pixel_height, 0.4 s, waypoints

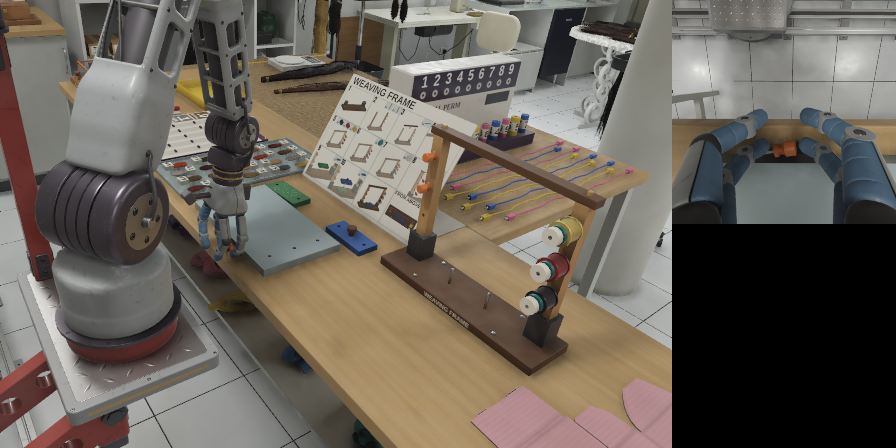R -189 627 940, -10 99 -8, -62 0 78, 33, tips 18 -24 146, 18 25 147, -18 25 147, -18 -25 146. Base. Camera 648, 4 51 86, 100 -8 0

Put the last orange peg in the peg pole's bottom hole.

R219247018500500500501t500500500i500500500m500500500r500500500 B500500500
